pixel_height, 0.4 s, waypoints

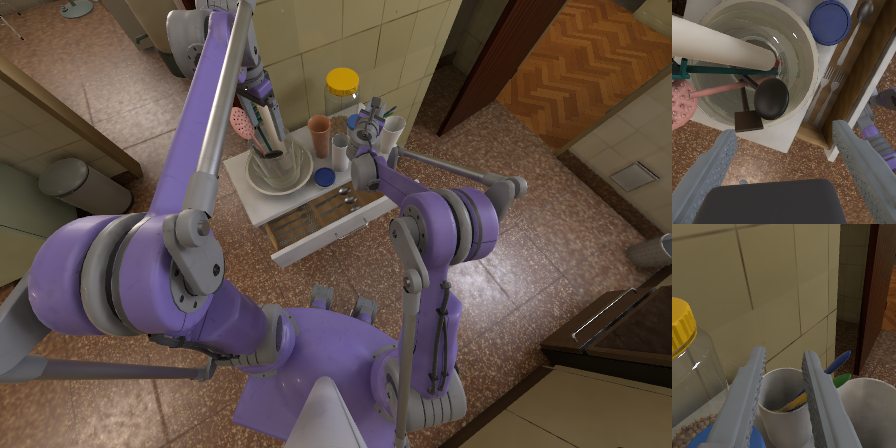R 137 574 656, 30 24 93, 92 19 -34, 30. L -176 471 453, 0 100 0, 84 0 -55, 80. Camera 931, 0 93 37, 100 0 0

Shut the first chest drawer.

R382121356490502513497 L266127460
